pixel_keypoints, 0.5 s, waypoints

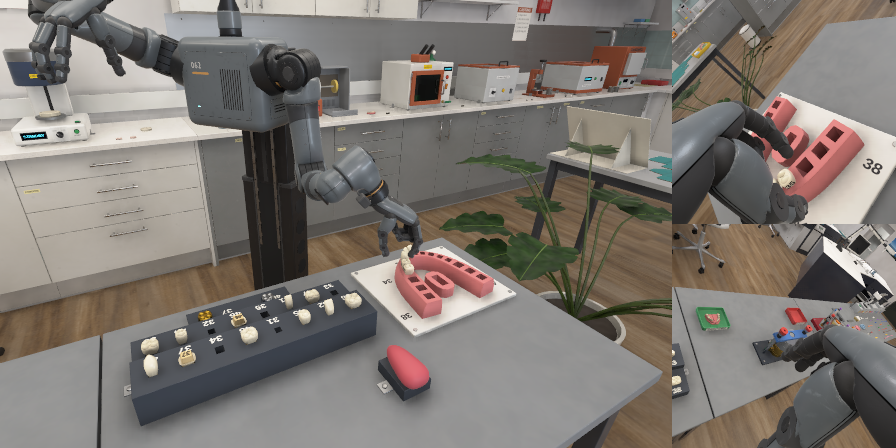R -438 -271 678, -1 90 44, -42 40 -82, 96, tips 17 -13 122, 29 106 123, 6 107 125, -18 107 121. L 143 60 877, -2 91 42, -100 2 -9, 24, tips 17 -18 123, 26 -75 124, 6 -44 75, -13 -41 66. Base. Camera 571, 1 -90 -44

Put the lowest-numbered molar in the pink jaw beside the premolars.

L543483429529554451550563421t500500500i501500500m500500500r500500500 B500500500
